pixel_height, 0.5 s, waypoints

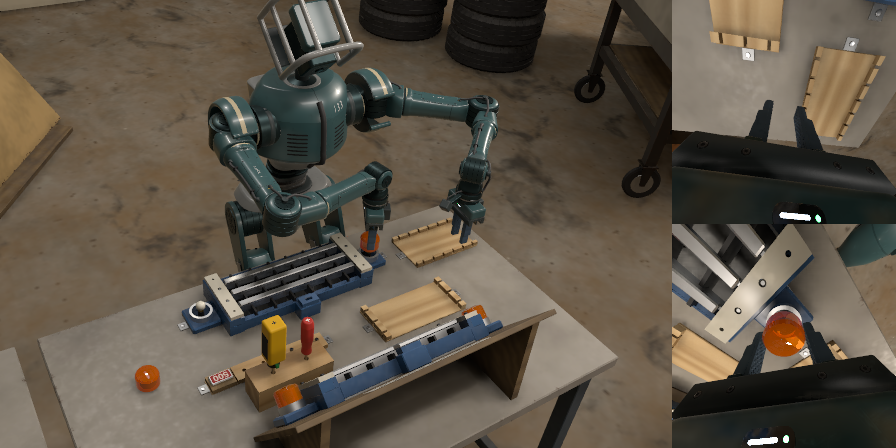R 177 1213 1500, 0 100 0, -2 0 100, 52. L 414 1164 1478, 0 100 0, -43 0 90, 30. Base. Camera 1296, 4 61 79, 100 -7 0

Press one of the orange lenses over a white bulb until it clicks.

R369240076500500500490 L459234131 B500500500
